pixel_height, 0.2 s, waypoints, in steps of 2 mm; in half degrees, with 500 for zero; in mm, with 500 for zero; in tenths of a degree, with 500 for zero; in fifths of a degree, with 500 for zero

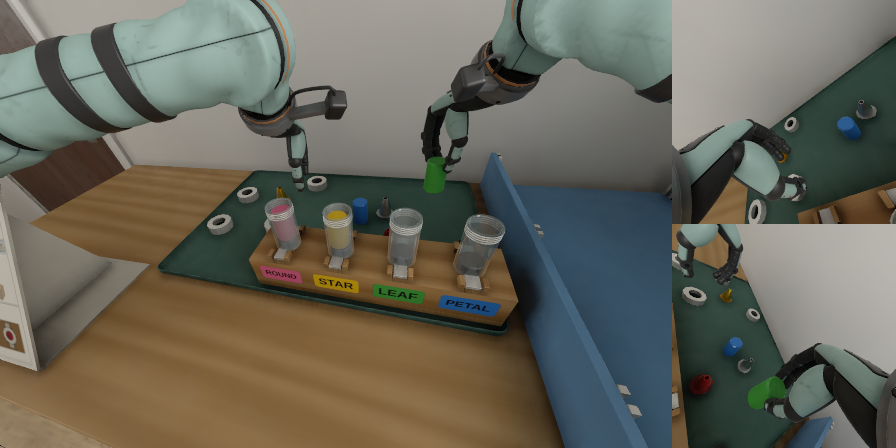R 139 174 340, 0 100 1, -26 -1 97, 24, tips 12 20 104, 18 58 106, 3 56 105. L -73 192 355, 0 100 -1, 5 -1 -100, 35, tips 13 -15 105, 18 -63 106, 3 -63 105. Base. Head 14 21. Camera 1198, -5 64 76, 100 8 0

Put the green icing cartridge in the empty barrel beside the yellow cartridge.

R432153526499487500486t501504499i500496499m500500500 L290175493501486500500t500500500i500501500m500500500 B500500500 E500500
